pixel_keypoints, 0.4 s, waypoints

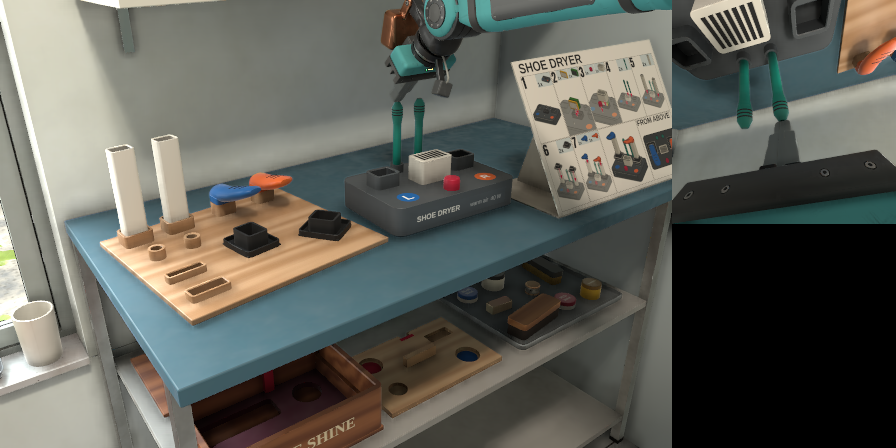R 117 -245 1149, -33 41 85, -86 23 -45, 0. Camera 471, -3 -91 -41

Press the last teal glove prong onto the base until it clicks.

R588244500565306500556308500
